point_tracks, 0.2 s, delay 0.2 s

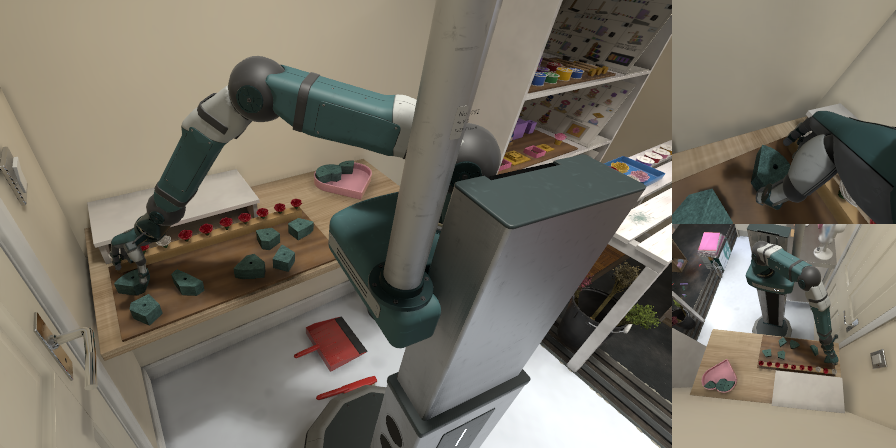R -501 117 890, -17 89 43, -88 -33 33, 49, tips 15 3 125, 15 91 125, 6 43 74. Base. Camera 734, 6 -79 -61
0: (125.1, 227.6, 0.838)
1: (139.3, 276.2, 0.879)
2: (119.5, 265.7, 0.901)
3: (0.015, 0.003, 0.125)
4: (0.015, 0.091, 0.125)
5: (0.006, 0.043, 0.074)
base: (0.000, 0.000, 0.000)

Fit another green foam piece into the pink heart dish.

0: (112.6, 235.9, 0.817)
1: (141.7, 275.7, 0.887)
2: (115.3, 271.3, 0.894)
4: (0.016, 0.091, 0.125)
